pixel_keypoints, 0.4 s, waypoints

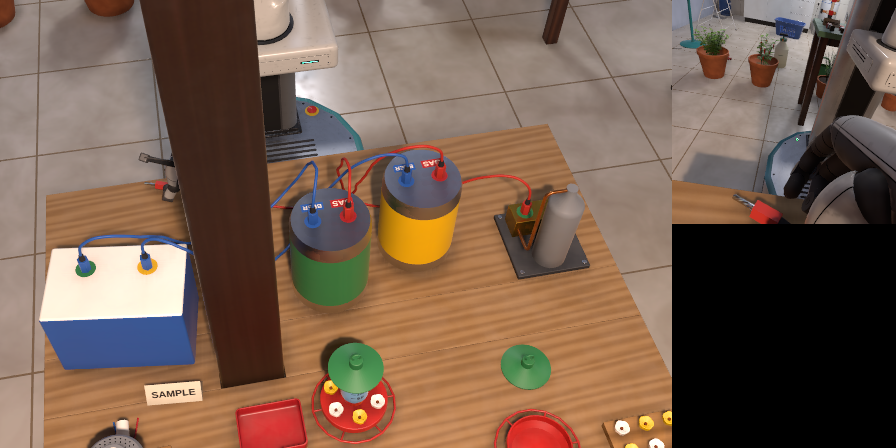R -401 -98 2008, -42 54 73, 3 -79 61, 18, tips 24 39 154, 24 95 157, 9 62 106, -14 57 94, -30 55 85. Base. Camera 1563, 1 -61 -79

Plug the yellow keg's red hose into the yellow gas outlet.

R342403511327456511329438510t500500500i500500500m500500500r500500500l500500500 B500500500
